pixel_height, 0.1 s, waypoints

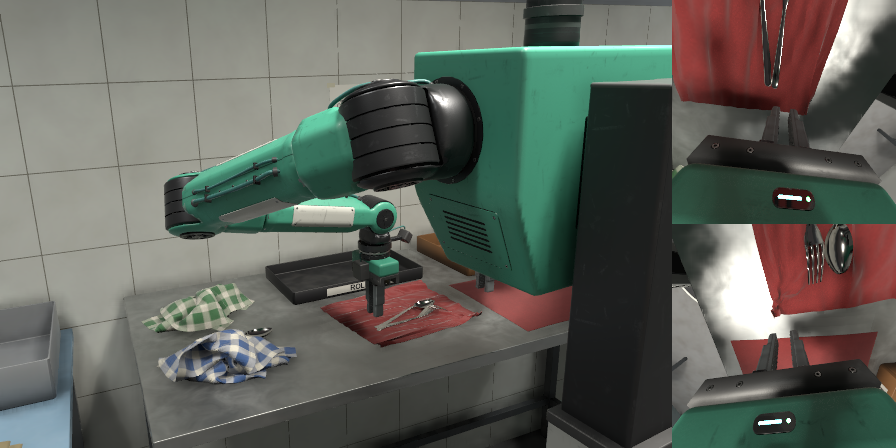R 330 494 1217, -4 100 -3, -49 1 87, 18. L 71 501 1114, 0 100 1, 49 1 -87, 14. Base. Camera 567, -1 27 96, 100 3 0

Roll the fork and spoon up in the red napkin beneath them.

R485283072500500500500 L376304067502502501500 B500500500
